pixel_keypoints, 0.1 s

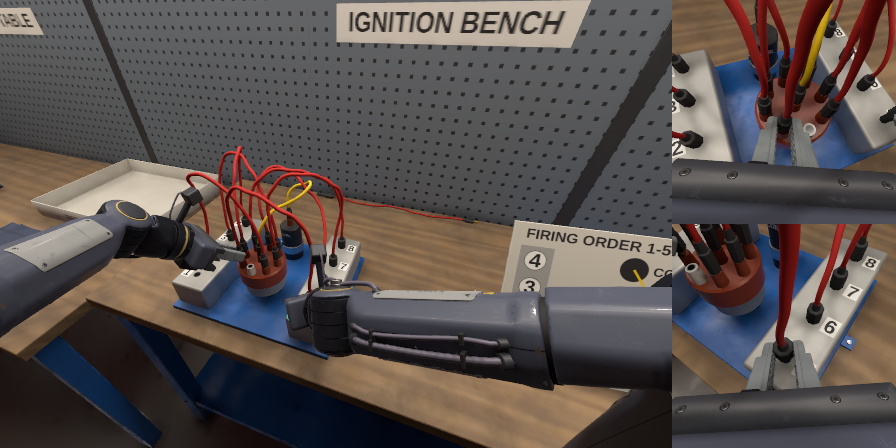R -50 152 560, -24 15 96, 94 -20 27, 19. L -219 65 604, 49 26 83, 73 41 -56, 14. Base. Camera 1433, 0 -80 -60

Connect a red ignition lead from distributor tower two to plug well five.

R486626511470617513480613504 L349531508403549512398543500 B500500500
